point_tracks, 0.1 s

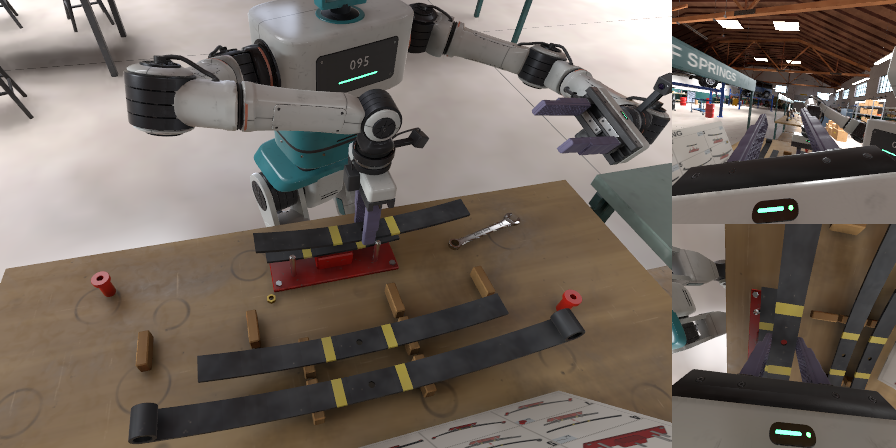R 57 8 800, -2 66 75, 24 73 -64, 45. L 333 -148 610, -87 13 -48, -33 -86 38, 62. Base. Camera 743, 3 -66 -75
0: (368.8, 182.4, 0.710)
1: (359.1, 215.3, 0.820)
2: (368.3, 239.3, 0.779)
10: (599.3, 124.5, 0.667)
11: (540.7, 104.8, 0.626)
12: (570.1, 146.9, 0.595)
base: (0.000, 0.000, 0.000)

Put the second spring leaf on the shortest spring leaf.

0: (345.2, 178.8, 0.724)
1: (338.9, 213.1, 0.832)
2: (345.6, 233.0, 0.797)
10: (599.3, 123.9, 0.667)
11: (540.7, 104.1, 0.626)
12: (570.1, 146.2, 0.595)
